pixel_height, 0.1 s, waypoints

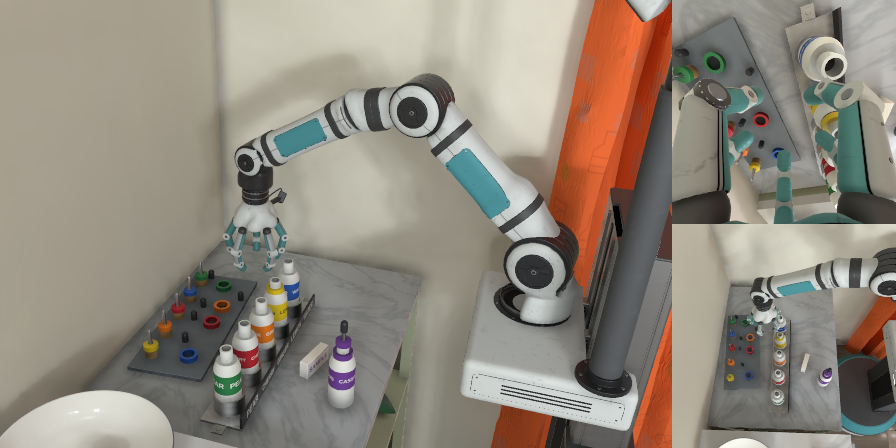R -158 819 1385, -2 100 2, 6 2 -100, 77, tips 0 -47 146, 44 -14 146, 27 38 147, -27 38 146, -44 -14 146. Base. Camera 995, 2 46 89, 100 -4 0

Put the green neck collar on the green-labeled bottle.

R237254143505469504503t500499500i501499500m501501500r499501500l499500500 B501500500
